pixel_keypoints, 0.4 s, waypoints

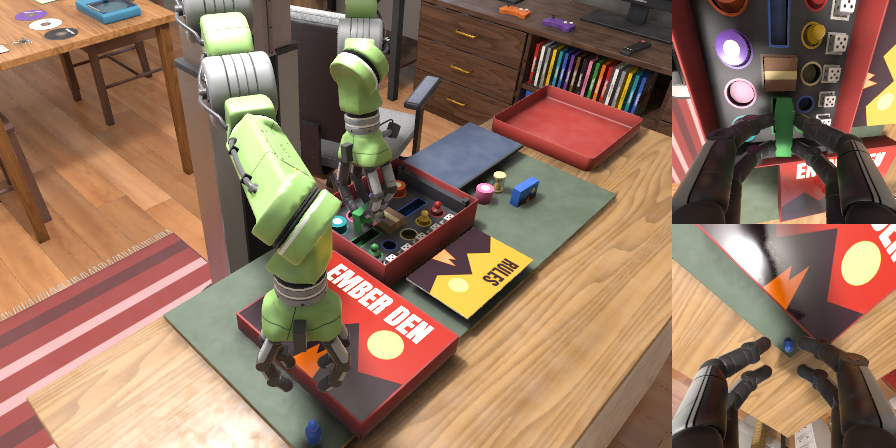R -39 189 745, 0 78 63, 100 0 -1, 28, tips 18 -22 147, 18 22 147, -18 23 146, -18 -23 146. L 58 -33 1063, 8 87 49, 68 31 -66, 16, tips 18 16 146, 18 -16 146, -18 -16 146, -18 16 146. Base. Camera 1546, 0 -78 -63

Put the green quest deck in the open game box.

R465622500449717500489718500t500500500i500500500m500500500r500501500 L522394508530487512522482503t500494498i500508497m500508497r500492497 B500500500
